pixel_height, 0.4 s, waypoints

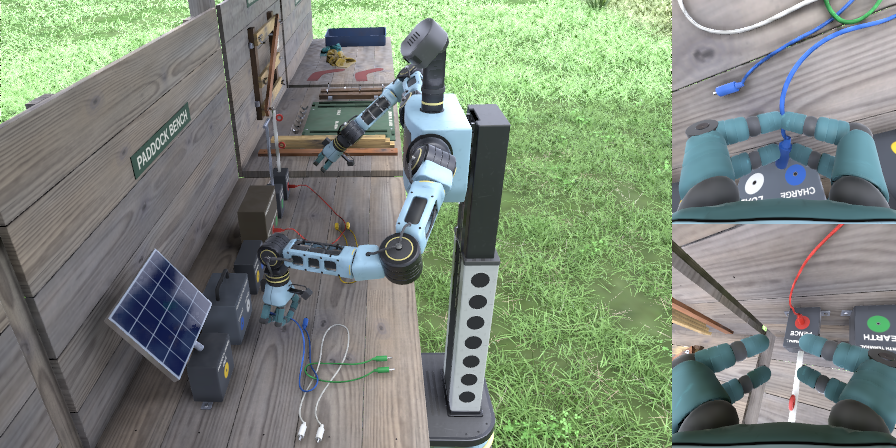R -96 831 1949, -59 71 38, -37 18 -91, 25, tips 19 -20 109, 19 21 109, -19 21 109, -19 -21 110. L -173 912 1106, 0 100 0, -40 0 -92, 0, tips 19 3 106, 19 -7 106, -19 -10 106, -19 12 107. Base. Camera 977, -2 49 87, 100 4 0

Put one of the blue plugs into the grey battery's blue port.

R318164145t500500500i500500500m500500500r500499500 L272328043500461499500t500487488i500520479m500521480r500478477
